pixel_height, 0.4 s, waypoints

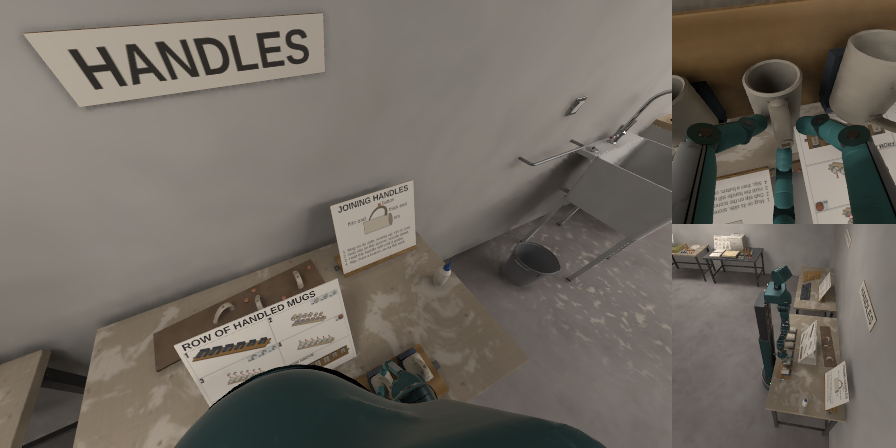R 139 771 112, -33 88 35, -91 -39 12, 34, tips 0 -29 152, 20 12 152, -21 12 153. Base. Head -24 48. Camera 866, 0 74 67, 100 0 0

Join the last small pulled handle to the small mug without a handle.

R387381099500500500497t500505500i500500500m499500500 B500500500
